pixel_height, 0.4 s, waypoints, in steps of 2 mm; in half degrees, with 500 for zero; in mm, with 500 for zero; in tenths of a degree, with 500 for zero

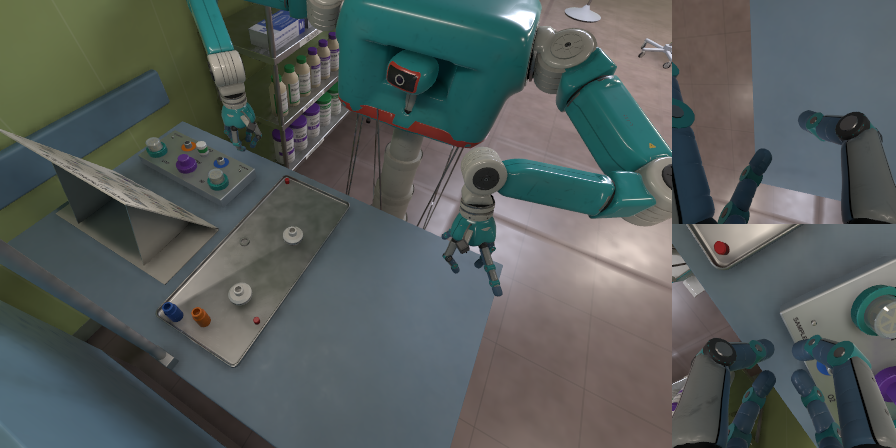R -236 602 720, 0 100 -1, -98 0 20, 25, tips 0 -20 123, 18 0 122, 0 18 122, -19 0 122. L 297 585 329, 12 92 -37, -97 4 -23, 36, tips 0 25 124, 96 0 108, 0 -24 123, -96 0 108. Base. Camera 1578, 3 81 59, 100 -3 0

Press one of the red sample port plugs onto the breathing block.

R277153482500455499505t500498501i503500501m500503501r498500501 L467264497500500500501i499500500m500499500 B500500500
